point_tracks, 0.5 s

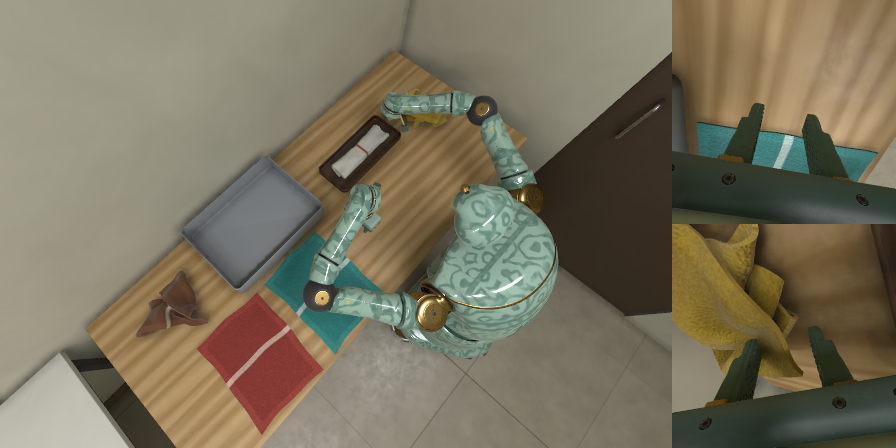R 268 -475 1364, 31 -28 91, -76 51 41, 47. L 83 2 1119, 2 35 94, 72 64 -25, 39. Base. Camera 1180, -2 -33 -94
0: (396.3, 105.7, 1.255)
1: (407.5, 101.5, 1.350)
2: (393.7, 112.2, 1.378)
10: (362.0, 209.9, 1.006)
11: (366.5, 229.3, 1.112)
12: (353.4, 218.0, 1.126)
base: (0.000, 0.000, 0.000)

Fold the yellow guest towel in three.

0: (396.3, 105.6, 1.255)
1: (402.6, 105.3, 1.360)
2: (398.5, 108.5, 1.368)
